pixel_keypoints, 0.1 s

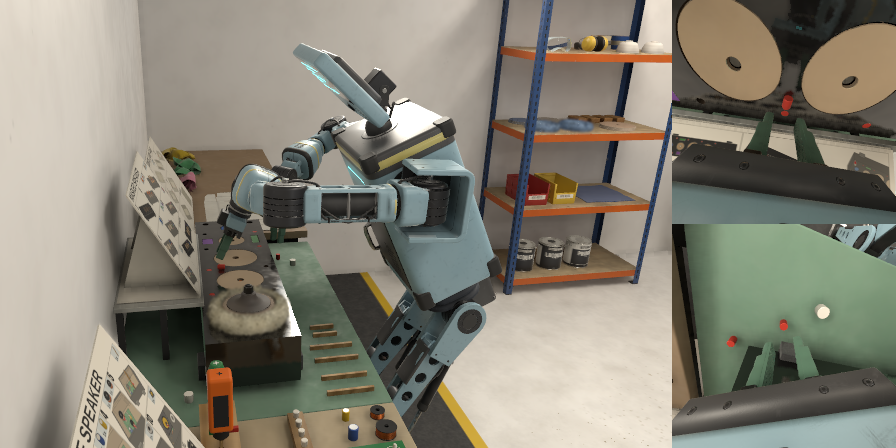R -197 47 2071, -12 96 24, 69 26 -68, 27. L -312 76 1681, -44 86 26, 14 35 -93, 30. Base. Camera 835, 3 -94 -34

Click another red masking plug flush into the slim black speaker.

R444468500 L410487505387544501387534501 B500500500
